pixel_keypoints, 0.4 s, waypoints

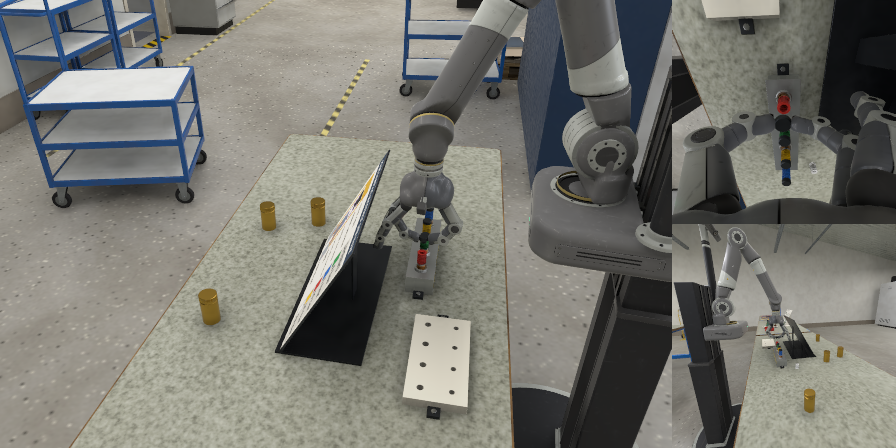R 195 37 1300, 2 84 54, -95 -15 26, 17, tips 0 -23 157, 30 95 176, 0 18 160, -30 96 176. Base. Camera 854, -2 -84 -54

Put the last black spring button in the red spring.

R590463504590533506579531503t500504498i500500500m500493497
